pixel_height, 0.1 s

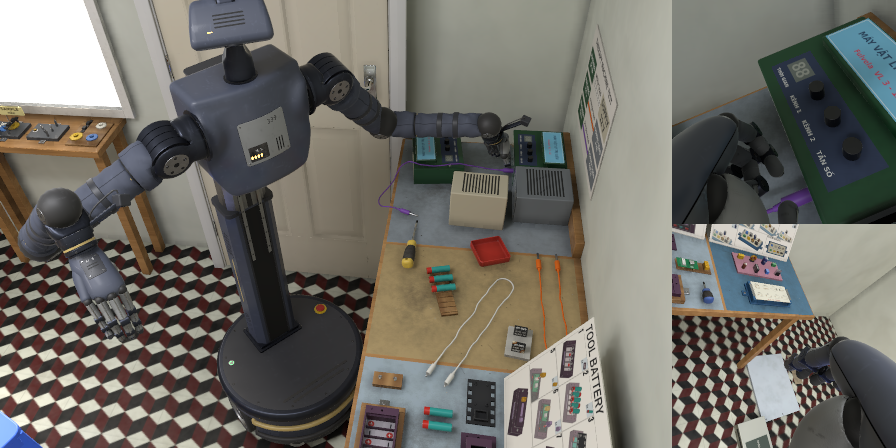R -464 885 737, 0 100 0, 59 0 -81, 96, tips 15 -12 123, 21 106 124, 4 106 125, -13 107 122, -28 104 102. L 458 1238 1562, 31 93 -18, -17 -13 -98, 11, tips 17 -28 106, 17 -66 108, 6 -43 74, -10 -40 66, -21 -39 60. Base. Camera 1311, -5 68 73, 100 7 0

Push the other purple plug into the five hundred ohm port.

R123309426 L506161075500500500501t500500500i500500500m500500500r500500500l500500500 B500500500
